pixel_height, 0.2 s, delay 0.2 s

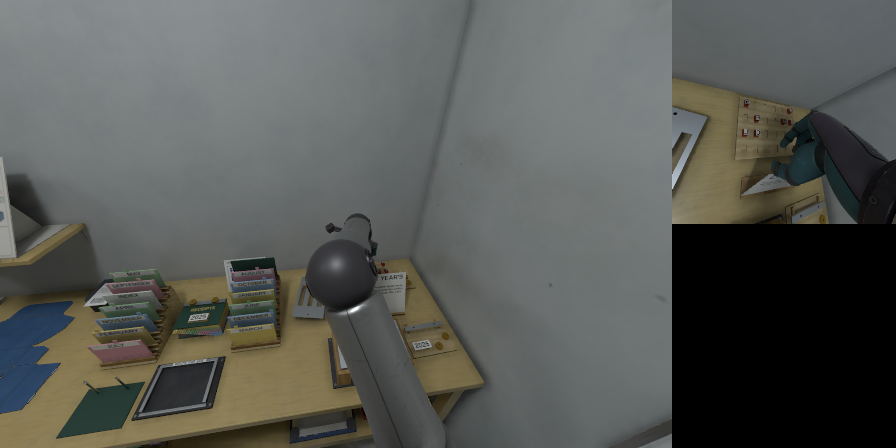R 92 580 636, 0 99 -13, 38 12 92, 13, tips 15 27 125, 15 67 125, 6 43 74, -10 40 66, -21 39 60. Base. Camera 785, 0 54 84, 100 0 0

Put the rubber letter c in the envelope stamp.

R359266131503458509499t500500500i500500500m500499499r500500500l500500500 B500500500
